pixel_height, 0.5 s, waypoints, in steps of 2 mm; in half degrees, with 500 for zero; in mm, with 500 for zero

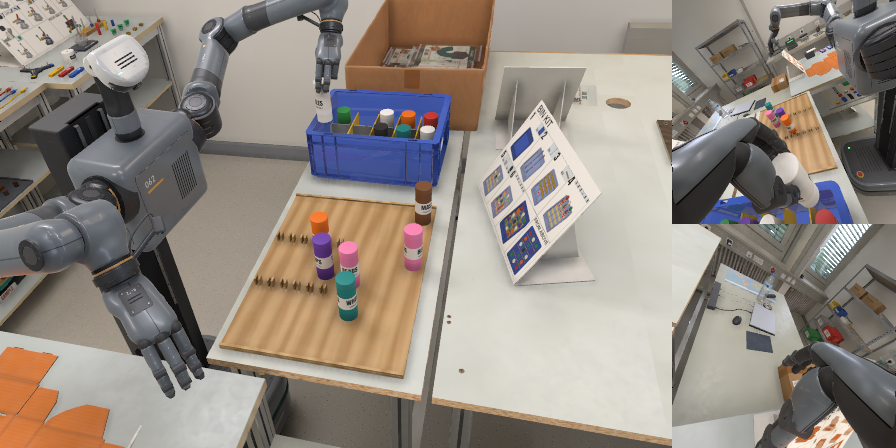R -304 667 531, 0 100 1, 63 1 -77, 96, tips 17 -13 122, 29 106 123, 6 107 125, -18 107 121. L -95 680 1452, -17 99 -2, -4 1 100, 36, tips 16 -19 124, 26 -72 125, 6 -71 124, -13 -42 57. Camera 1895, -5 63 77, 100 8 0

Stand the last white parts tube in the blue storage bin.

R172351614t500500500 L331081583501475500485t502479495i499512498m500510497r500501500
